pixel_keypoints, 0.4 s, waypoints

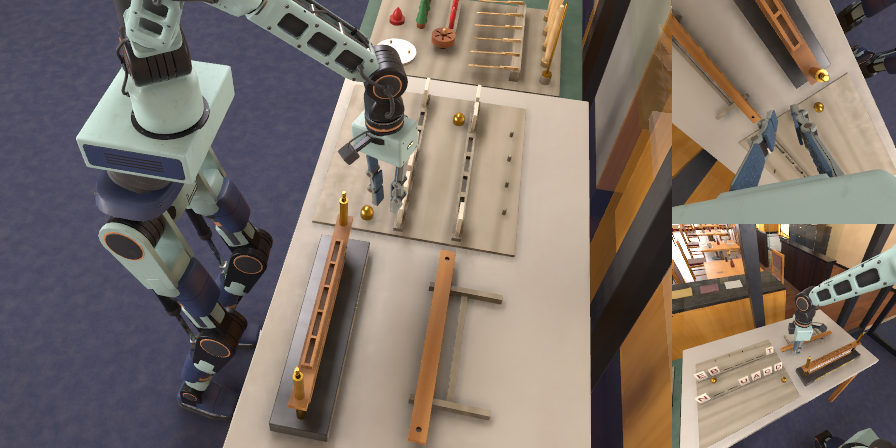R 93 -49 1291, 8 65 76, -83 -38 41, 26. Base. Camera 1145, 0 -63 -77

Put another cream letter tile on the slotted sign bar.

R574351608580420607558414597 B500500500
